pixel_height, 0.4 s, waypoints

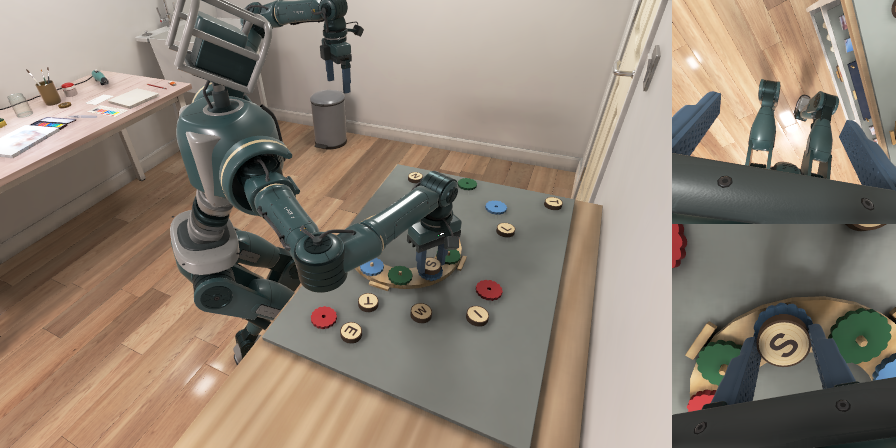R 174 705 734, -1 100 1, -91 0 -42, 45. L -24 466 1290, 0 100 0, 40 0 -92, 110. Base. Camera 760, -4 62 79, 100 7 0

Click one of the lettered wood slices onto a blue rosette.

R430266043500500500492 L337082294 B500500500
